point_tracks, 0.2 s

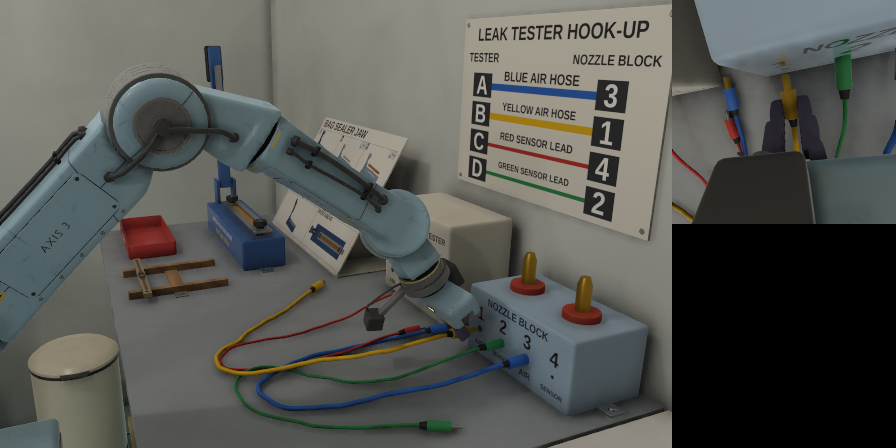R 170 147 887, 49 75 43, 39 25 -88, 13. Base. Camera 432, 0 -96 -27
0: (416.8, 264.7, 0.834)
1: (446.7, 320.7, 0.901)
2: (459.6, 329.8, 0.872)
base: (0.000, 0.000, 0.000)

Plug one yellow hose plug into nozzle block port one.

0: (422.1, 264.0, 0.837)
1: (454.2, 321.6, 0.898)
2: (462.1, 327.1, 0.881)
